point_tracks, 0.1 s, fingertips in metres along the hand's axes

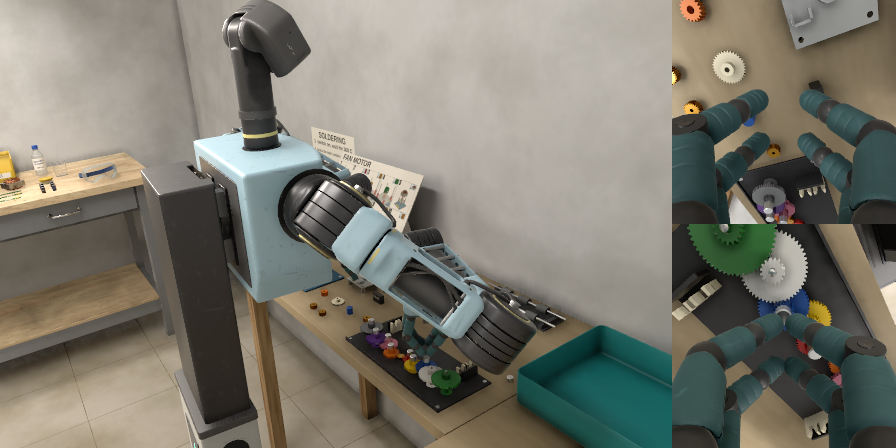R 183 249 1156, 8 93 36, -100 6 8, 1, tips 19 -8 131, 19 9 131, -19 7 131, -19 -7 131. L 62 120 1439, 8 93 36, 97 -15 17, 21, tips 19 18 131, 19 -19 131, -19 -19 131, -19 19 131. Base. Camera 727, -8 -93 -36
0: (422.5, 292.1, 1.114)
1: (429.1, 343.6, 1.156)
2: (419.0, 344.0, 1.157)
3 thumb: (0.019, -0.008, 0.131)
4 index: (0.019, 0.009, 0.131)
5 middle: (-0.019, 0.007, 0.131)
6 ring: (-0.019, -0.007, 0.131)
10: (355.7, 226.6, 1.395)
11: (366.8, 268.6, 1.442)
12: (351.3, 271.3, 1.435)
13 thumb: (0.019, 0.018, 0.131)
14 index: (0.019, -0.019, 0.131)
15 middle: (-0.019, -0.019, 0.131)
16 ring: (-0.019, 0.019, 0.131)
base: (0.000, 0.000, 0.000)

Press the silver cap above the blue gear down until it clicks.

0: (422.6, 292.1, 1.114)
1: (429.0, 343.6, 1.156)
2: (419.1, 344.0, 1.157)
3 thumb: (0.019, -0.004, 0.131)
4 index: (0.019, 0.005, 0.131)
5 middle: (-0.019, 0.005, 0.131)
6 ring: (-0.019, -0.005, 0.131)
